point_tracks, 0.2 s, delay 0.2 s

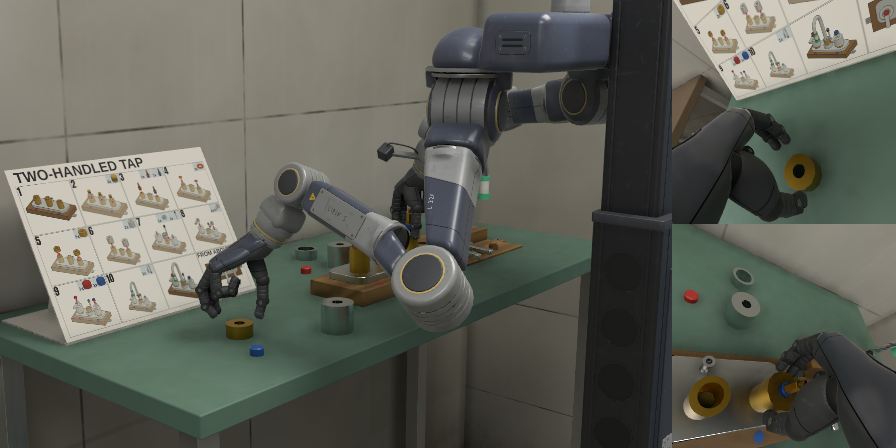R 144 10 1839, 0 98 20, -33 -19 93, 46, tips 15 16 125, 24 78 126, 6 77 125, -10 39 63, -22 40 56. L -161 139 1494, 0 98 20, 98 4 -18, 59, tips 15 -10 124, 24 -83 125, 7 -84 125, -10 -40 66, -21 -39 59. Base. Camera 487, 0 -98 -20
0: (408.1, 168.6, 1.815)
1: (414.0, 231.5, 1.808)
2: (400.7, 225.0, 1.869)
3: (0.015, 0.016, 0.125)
4: (0.024, 0.078, 0.126)
5: (0.006, 0.077, 0.125)
6: (-0.010, 0.039, 0.063)
7: (-0.022, 0.040, 0.056)
10: (234.3, 236.3, 1.470)
11: (259.2, 309.8, 1.487)
12: (212.5, 307.1, 1.501)
13: (0.015, -0.010, 0.124)
14: (0.024, -0.083, 0.125)
15: (0.007, -0.084, 0.125)
16: (-0.010, -0.040, 0.066)
17: (-0.021, -0.039, 0.059)
base: (0.000, 0.000, 0.000)

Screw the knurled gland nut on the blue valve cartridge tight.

0: (408.5, 168.6, 1.815)
1: (423.8, 229.4, 1.827)
2: (392.0, 227.0, 1.851)
3: (0.015, 0.017, 0.125)
6: (-0.010, 0.039, 0.065)
7: (-0.022, 0.040, 0.058)
10: (234.9, 235.9, 1.470)
11: (259.6, 309.5, 1.487)
12: (213.0, 306.8, 1.501)
